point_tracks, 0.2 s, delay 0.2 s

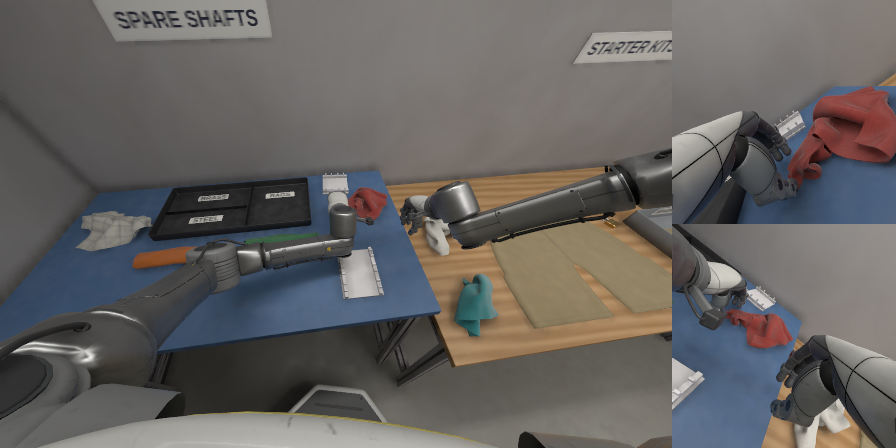R 231 7 714, 0 66 75, -12 -74 66, 26, tips 15 30 134, 25 72 135, 7 72 135, -12 72 132. L 13 -50 855, -5 31 95, 11 95 -30, 35, tips 15 -26 134, 25 -76 135, 7 -77 136, -11 -77 131. Base. Head 5 48. Camera 630, 0 -67 -75
0: (418.0, 197.0, 0.624)
1: (409.9, 230.9, 0.698)
2: (405.1, 220.0, 0.729)
3: (0.015, 0.030, 0.134)
4: (0.025, 0.072, 0.135)
5: (0.007, 0.072, 0.135)
6: (-0.012, 0.072, 0.132)
10: (340.8, 196.7, 0.741)
11: (339.3, 216.6, 0.847)
12: (337.7, 203.3, 0.863)
13: (0.015, -0.026, 0.134)
14: (0.025, -0.076, 0.135)
15: (0.007, -0.077, 0.136)
16: (-0.011, -0.077, 0.131)
base: (0.000, 0.000, 0.000)
head: (0.087, 0.838)

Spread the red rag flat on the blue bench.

0: (417.8, 196.9, 0.625)
1: (409.8, 230.8, 0.699)
2: (405.0, 219.9, 0.730)
3: (0.015, 0.029, 0.134)
10: (340.9, 198.2, 0.740)
11: (339.4, 218.0, 0.846)
12: (337.6, 204.3, 0.863)
13: (0.014, -0.024, 0.134)
